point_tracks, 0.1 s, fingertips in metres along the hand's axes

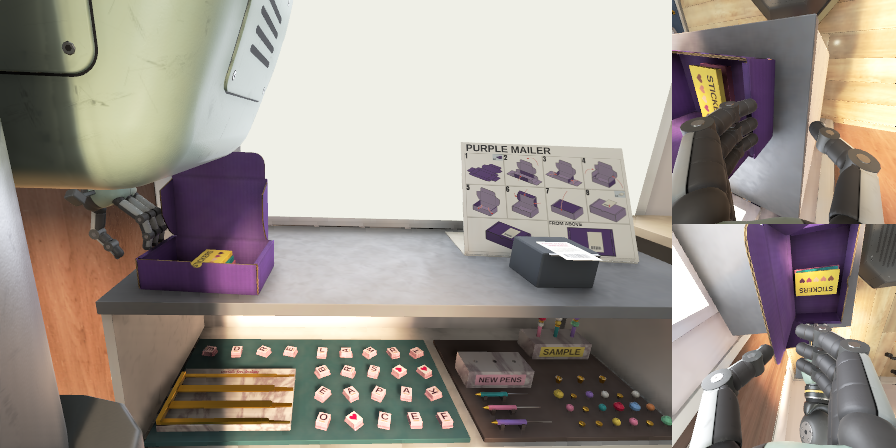R -259 -166 685, -19 87 46, -10 45 -89, 25, tips 0 -21 143, 23 22 146, 0 21 146, -23 21 146. L -395 40 702, 33 91 25, -94 31 13, 60, tips 0 39 145, 23 -39 146, 0 -39 146, -23 -39 146. Base. Camera 1029, 4 -96 -28
0: (199.9, 68.8, 0.629)
1: (204.1, 133.1, 0.705)
2: (193.9, 138.7, 0.665)
3 thumb: (0.000, -0.021, 0.143)
4 index: (0.023, 0.022, 0.146)
5 middle: (0.000, 0.021, 0.146)
6 ring: (-0.023, 0.021, 0.146)
10: (103.0, 186.0, 0.672)
11: (115.6, 249.5, 0.707)
12: (151.2, 237.2, 0.697)
13 thumb: (0.000, 0.039, 0.145)
14 index: (0.023, -0.039, 0.146)
15 middle: (0.000, -0.039, 0.146)
16 ring: (-0.023, -0.039, 0.146)
base: (0.000, 0.000, 0.000)

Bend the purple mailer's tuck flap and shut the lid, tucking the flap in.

0: (203.1, 81.3, 0.648)
1: (206.3, 142.0, 0.726)
2: (196.9, 149.0, 0.682)
3 thumb: (0.000, -0.024, 0.145)
4 index: (0.023, 0.023, 0.146)
5 middle: (0.000, 0.023, 0.147)
6 ring: (-0.023, 0.023, 0.147)
10: (103.7, 187.9, 0.672)
11: (115.6, 251.3, 0.708)
12: (151.4, 239.4, 0.698)
13 thumb: (0.000, 0.040, 0.145)
14 index: (0.023, -0.038, 0.146)
15 middle: (0.000, -0.038, 0.147)
16 ring: (-0.023, -0.038, 0.147)
